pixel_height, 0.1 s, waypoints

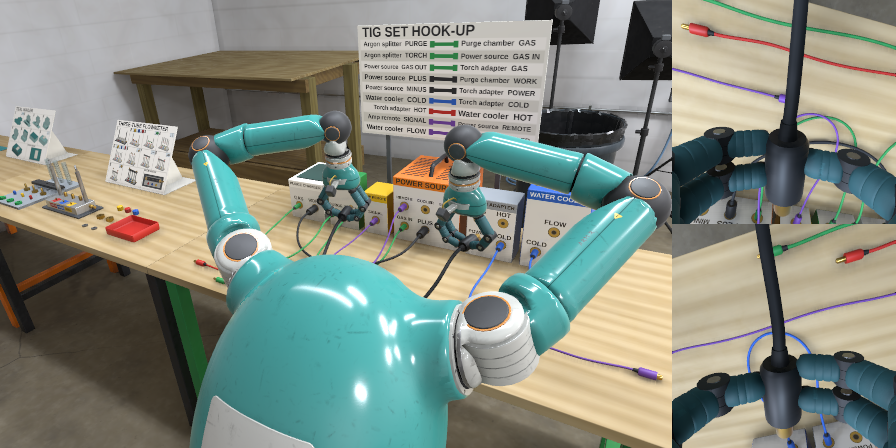R 240 514 893, 9 99 9, -71 -1 71, 18, tips 0 -20 129, 12 16 131, -12 16 130. L -13 508 1056, 4 99 12, -93 -1 37, 18, tips 0 19 129, 12 -16 131, -12 -16 130. Base. Camera 762, -3 44 90, 100 7 0

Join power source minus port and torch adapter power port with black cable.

R451235267501477501486t500517490i500485492m500486492 L363217264500520500486t500484491i500515492m500514493 B501500500
